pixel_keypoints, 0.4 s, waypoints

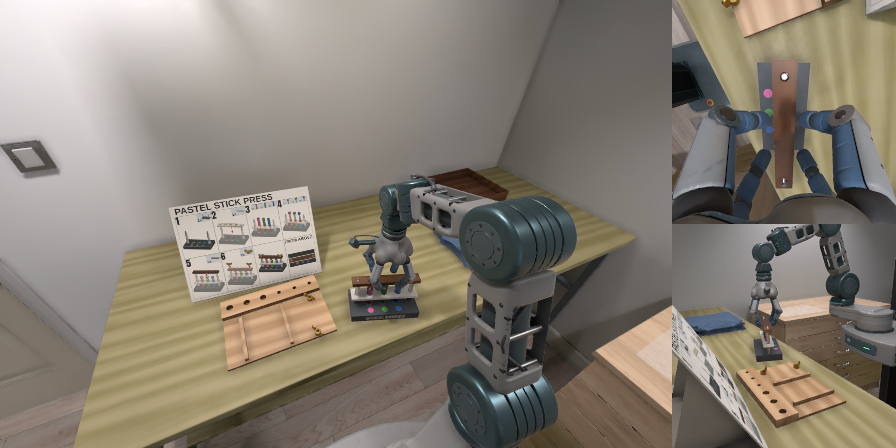R 142 148 777, 1 79 62, 65 -47 59, 59, tips 0 -39 157, 39 0 157, 0 39 157, -39 0 157. Base. Camera 725, 0 -79 -61

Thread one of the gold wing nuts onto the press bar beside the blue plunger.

R555523487542582491556561485t500500500i500500500m500500500r500500500 B500500500
